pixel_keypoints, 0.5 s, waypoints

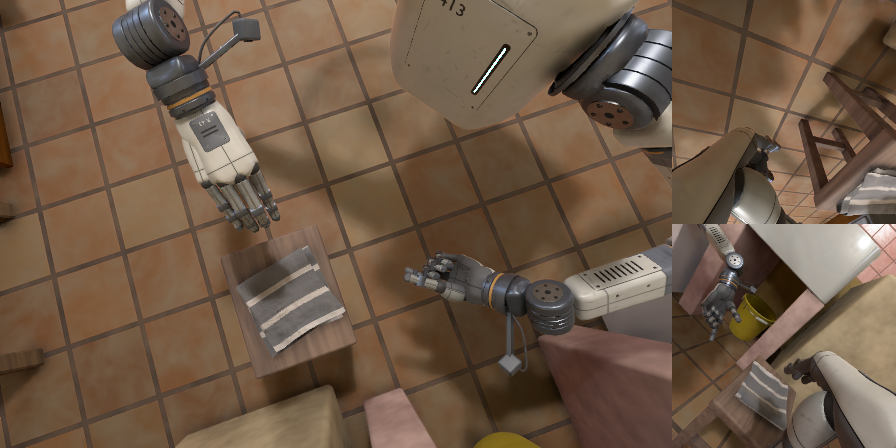R -122 -55 526, 9 44 90, 50 76 -42, 96, tips 15 -12 123, 21 105 125, 4 106 125, -13 107 121, -29 105 102. L 136 92 641, -95 -22 21, -21 -3 -98, 72, tips 15 12 123, 15 -106 124, 6 -44 75, -10 -40 66, -21 -39 59. Camera 977, -1 -16 -99

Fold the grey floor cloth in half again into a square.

R387339505403389504434467498t500500500i500502499m500500499r500500500l500500500 L640599500573578505573570496t500500500i500500500m500500499r500500499l501500500
